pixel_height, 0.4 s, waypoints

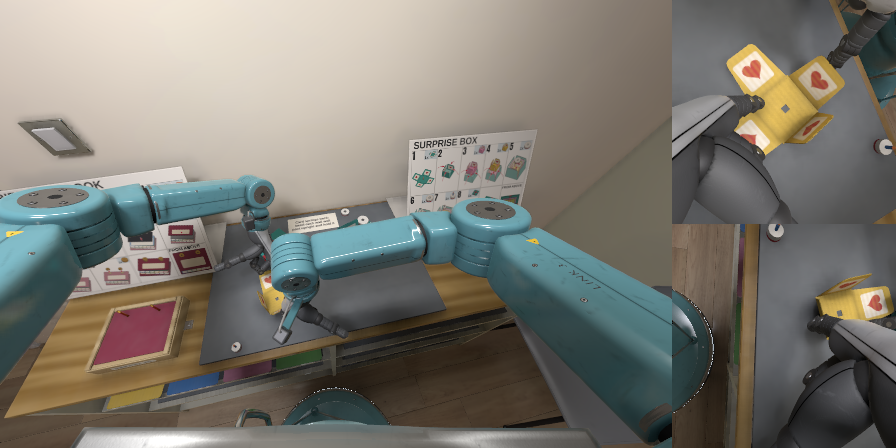R -36 509 140, 54 80 -27, -70 61 38, 96, tips 17 -31 114, 25 144 96, 5 41 64. L -221 518 248, -58 52 -63, -64 -77 -5, 96, tips 17 30 115, 27 -141 100, 5 -40 64. Base. Head 0 50. Camera 594, 0 77 64, 100 0 0

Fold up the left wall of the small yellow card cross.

R311311091500500500499t500499500i502499501m500500500 L246280074499501503499t500501499i497498498m500500500 B500500500
